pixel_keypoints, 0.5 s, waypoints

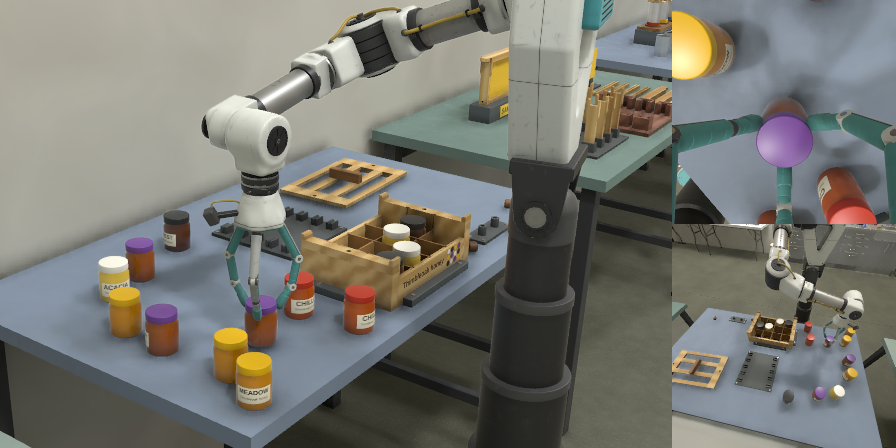R -124 134 1615, -3 93 38, 9 -37 92, 47, tips 0 -29 199, 26 16 199, -27 16 199. Base. Camera 800, 3 -93 -37

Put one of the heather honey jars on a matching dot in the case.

R428445486425559490430540482t500512498i486491496m516491496 B500500500
